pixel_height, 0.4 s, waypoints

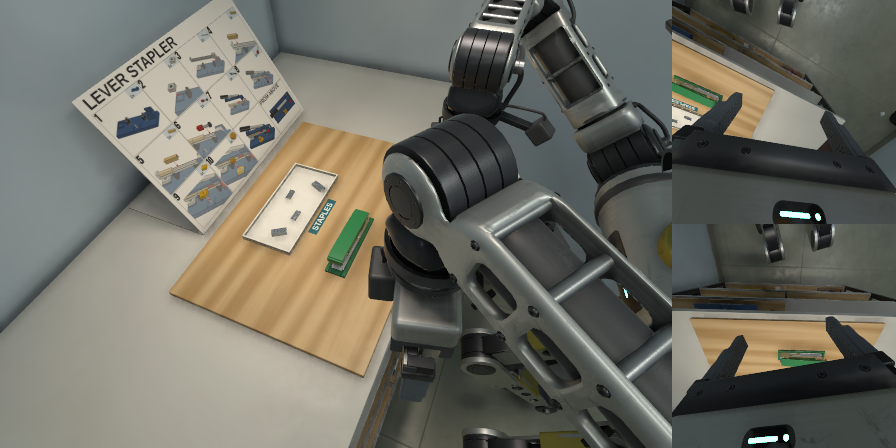R 147 454 424, 0 100 0, -17 0 -99, 110. L 55 382 173, 0 100 0, -17 0 -99, 110. Base. Camera 607, -5 78 63, 100 6 0

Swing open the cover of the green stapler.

R452190153500500500500 L414327225 B562505577
